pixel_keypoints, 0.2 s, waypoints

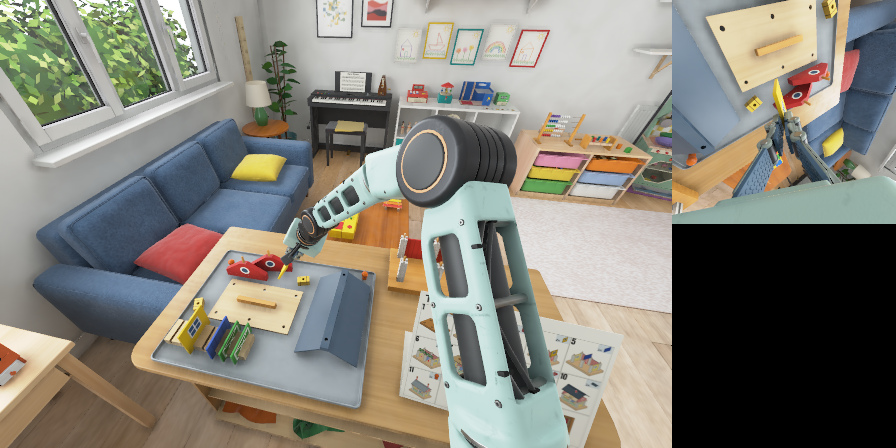R -136 95 835, -36 38 85, -88 -44 -18, 5. Base. Camera 811, 0 -77 -63

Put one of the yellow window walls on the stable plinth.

R488498529483524526479521530 B500500500
